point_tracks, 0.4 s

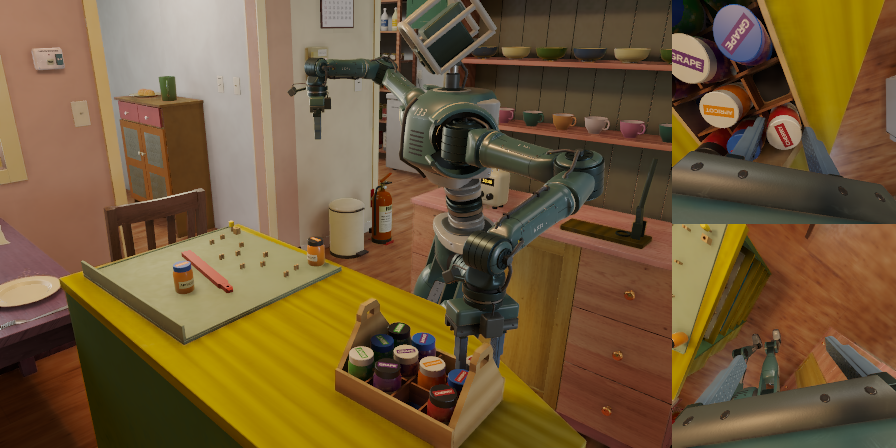R -60 -307 1777, 1 94 34, -2 -34 94, 110. L 246 242 923, 2 94 34, 97 -9 20, 52. Base. Camera 624, -1 -94 -34
0: (316.2, 94.7, 1.736)
1: (316.8, 135.0, 1.716)
2: (317.3, 127.9, 1.838)
10: (481.8, 300.6, 0.882)
11: (495.5, 359.2, 0.930)
12: (457.2, 365.2, 0.915)
base: (0.000, 0.000, 0.000)

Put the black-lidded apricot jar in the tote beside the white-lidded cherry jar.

0: (316.2, 94.8, 1.736)
1: (316.8, 135.1, 1.716)
2: (317.4, 128.0, 1.838)
10: (482.4, 293.5, 0.878)
11: (499.8, 352.3, 0.927)
12: (453.9, 359.3, 0.909)
